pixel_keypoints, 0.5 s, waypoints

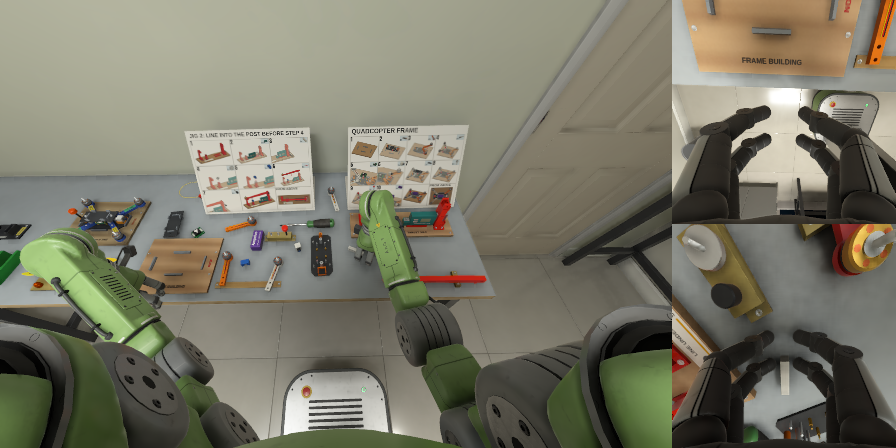R 105 102 823, 0 59 81, -43 73 -53, 20, tips 18 -18 147, 18 18 147, -18 18 147, -18 -18 147. L -499 201 645, 0 59 81, 100 -2 2, 30, tips 18 23 147, 18 -23 147, -18 -23 147, -18 23 147. Base. Head -2 54. Camera 740, 0 -59 -81

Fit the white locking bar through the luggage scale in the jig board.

R534514501531538497529548505t500507500i500493500m500493500r500507500 L280584500323611500302611500t500500500i500500500m500500500r500500500 B500500500
